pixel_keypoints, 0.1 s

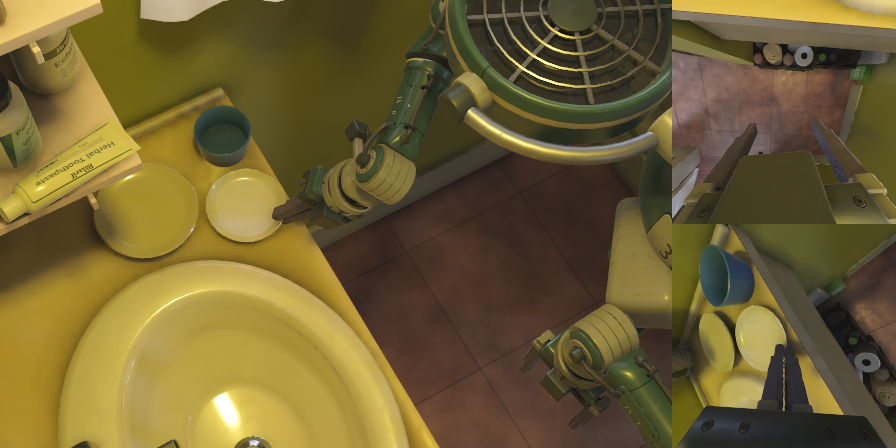R -71 -13 1455, -58 21 79, 78 41 46, 2. L 272 213 1331, -5 40 92, -63 -73 28, 80. Camera 2167, 5 -40 -92

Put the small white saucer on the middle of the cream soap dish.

R498456501444481502454489501 L739711500
